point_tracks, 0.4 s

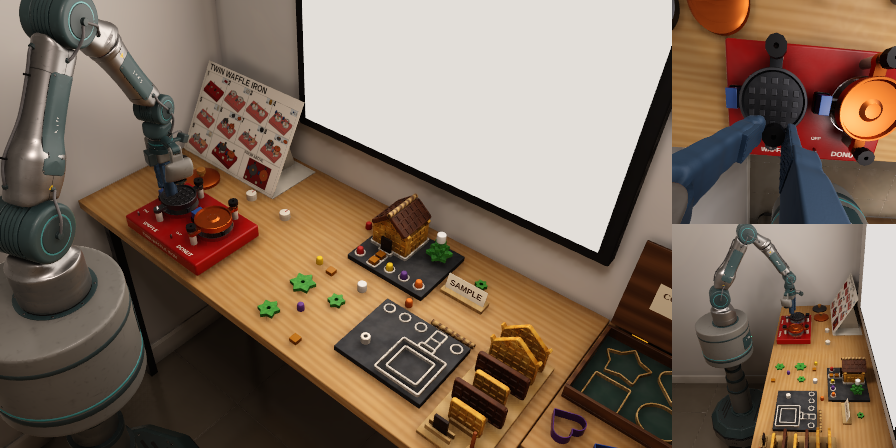R -446 -91 1699, 0 78 63, 59 51 -62, 25. Base. Camera 1139, 0 -77 -63
0: (161.8, 151.2, 1.624)
1: (165.8, 185.2, 1.713)
2: (172.9, 193.1, 1.685)
base: (0.000, 0.000, 0.000)

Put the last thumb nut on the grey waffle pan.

0: (150.8, 160.9, 1.613)
1: (154.6, 196.8, 1.694)
2: (163.1, 200.5, 1.682)
